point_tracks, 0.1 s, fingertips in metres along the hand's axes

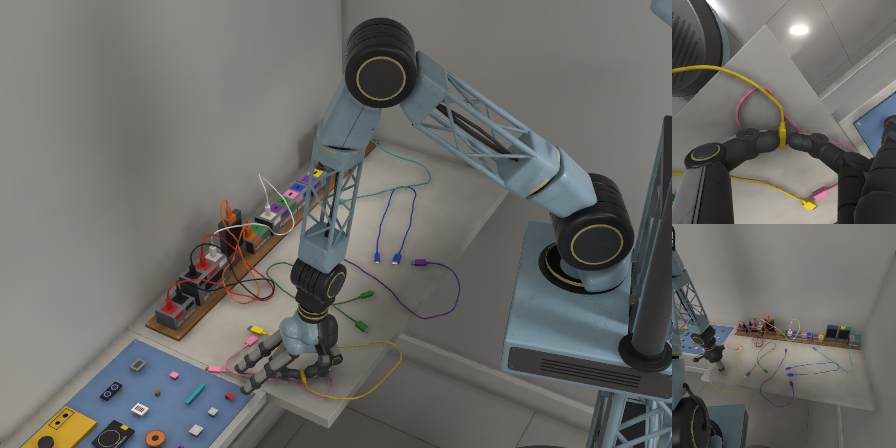R -71 316 1978, -13 79 60, -95 6 -30, 9, tips 0 -17 158, 30 125 157, 0 15 160, -30 125 157. Base. Camera 2290, -2 -79 -61
0: (307.9, 333.2, 1.906)
1: (307.7, 373.9, 1.982)
2: (294.5, 375.4, 1.974)
3 thumb: (0.000, -0.017, 0.158)
4 index: (0.030, 0.125, 0.157)
5 middle: (0.000, 0.015, 0.160)
6 ring: (-0.030, 0.125, 0.157)
base: (0.000, 0.000, 0.000)

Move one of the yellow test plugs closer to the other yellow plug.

0: (307.9, 333.2, 1.906)
1: (305.9, 374.1, 1.981)
2: (296.3, 375.2, 1.975)
3 thumb: (0.000, -0.015, 0.158)
5 middle: (0.000, 0.010, 0.160)
